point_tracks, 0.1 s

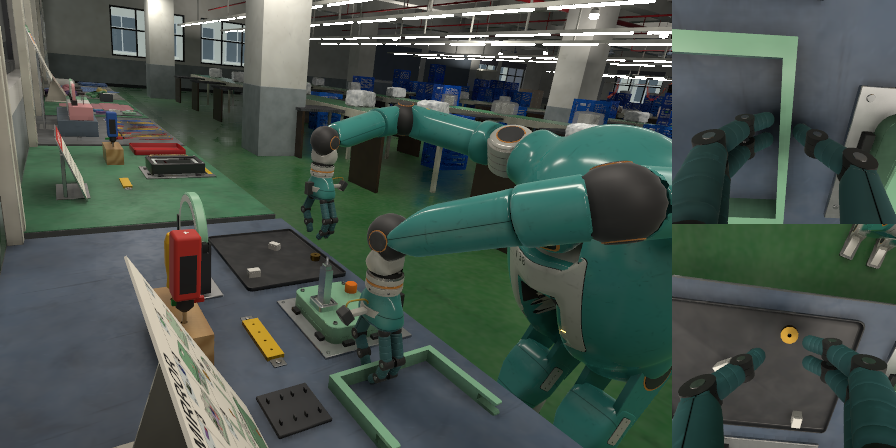R -51 16 1202, -10 94 32, 64 31 -70, 37, tips 0 -28 145, 12 27 147, -12 27 146. L 61 241 770, -10 95 31, -51 -31 80, 19, tips 0 18 144, 12 -18 146, -12 -18 146. Base. Camera 483, 9 -94 -31
0: (319.8, 184.7, 1.163)
1: (308.9, 225.5, 1.222)
2: (322.3, 232.5, 1.181)
3: (0.000, -0.028, 0.145)
4: (0.012, 0.027, 0.147)
5: (-0.012, 0.027, 0.146)
10: (380.3, 302.7, 0.733)
11: (364.8, 360.0, 0.785)
12: (378.1, 372.9, 0.754)
13: (0.000, 0.018, 0.144)
14: (0.012, -0.018, 0.146)
15: (-0.012, -0.018, 0.146)
base: (0.000, 0.000, 0.000)

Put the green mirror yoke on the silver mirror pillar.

0: (319.9, 184.6, 1.163)
1: (309.0, 225.4, 1.222)
2: (322.4, 232.4, 1.181)
4: (0.012, 0.026, 0.147)
5: (-0.012, 0.026, 0.147)
10: (380.5, 302.6, 0.733)
11: (364.1, 359.0, 0.788)
12: (379.2, 373.7, 0.753)
13: (0.000, 0.021, 0.145)
14: (0.012, -0.020, 0.147)
15: (-0.012, -0.020, 0.146)
